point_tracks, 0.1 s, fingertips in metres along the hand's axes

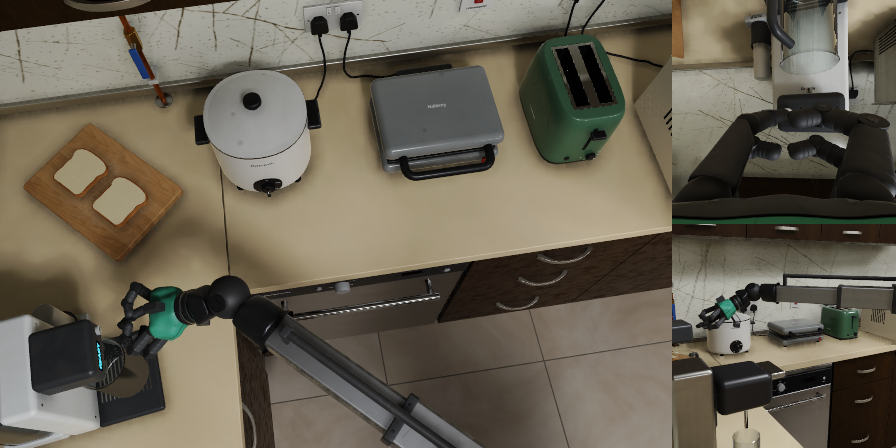R -393 187 1085, -87 26 42, 9 92 -39, 0, tips 0 0 146, 18 12 109, -18 12 108, -18 -11 108. Camera 1334, -2 -39 -92
0: (171.6, 311.1, 1.034)
1: (123.6, 318.6, 1.089)
2: (123.0, 329.2, 1.081)
3 thumb: (0.000, 0.000, 0.146)
4 index: (0.018, 0.012, 0.109)
5 middle: (-0.018, 0.012, 0.108)
6 ring: (-0.018, -0.011, 0.108)

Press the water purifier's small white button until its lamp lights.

0: (159.6, 312.5, 1.034)
1: (112.3, 320.0, 1.089)
2: (111.6, 330.5, 1.081)
3 thumb: (0.000, 0.000, 0.147)
4 index: (0.018, 0.011, 0.108)
6 ring: (-0.018, -0.012, 0.108)
